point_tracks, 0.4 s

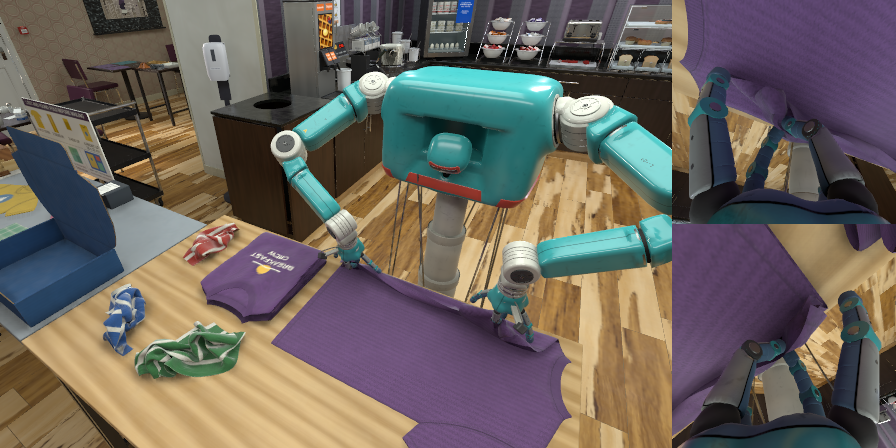R 64 125 1150, 23 57 79, 47 -78 42, 0, tips 0 -7 123, 75 0 122, 0 7 123, -83 0 119. L 404 232 872, 12 71 69, -76 52 -40, 0, tips 0 5 124, 75 0 122, 0 -8 123, -76 0 122. Base. Camera 1590, -2 -83 -55
0: (347.2, 242.2, 1.056)
1: (353.4, 264.3, 1.146)
2: (356.2, 259.1, 1.155)
3: (0.000, -0.007, 0.123)
4: (0.075, 0.000, 0.122)
5: (0.000, 0.007, 0.123)
6: (-0.083, 0.000, 0.119)
10: (509.8, 288.8, 0.789)
11: (496.9, 319.9, 0.868)
12: (501.6, 314.8, 0.876)
13: (0.000, 0.005, 0.124)
14: (0.075, 0.000, 0.122)
15: (0.000, -0.008, 0.123)
16: (-0.076, 0.000, 0.122)
base: (0.000, 0.000, 0.000)

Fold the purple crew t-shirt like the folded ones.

0: (345.4, 245.2, 1.050)
1: (352.7, 265.4, 1.144)
2: (355.4, 260.1, 1.151)
3: (0.000, 0.016, 0.106)
4: (0.076, 0.000, 0.122)
5: (0.000, -0.025, 0.095)
6: (-0.085, 0.000, 0.117)
10: (503.1, 297.4, 0.786)
11: (495.3, 326.4, 0.867)
12: (500.4, 321.1, 0.873)
13: (0.000, -0.021, 0.104)
15: (0.000, 0.026, 0.094)
16: (-0.075, 0.000, 0.122)
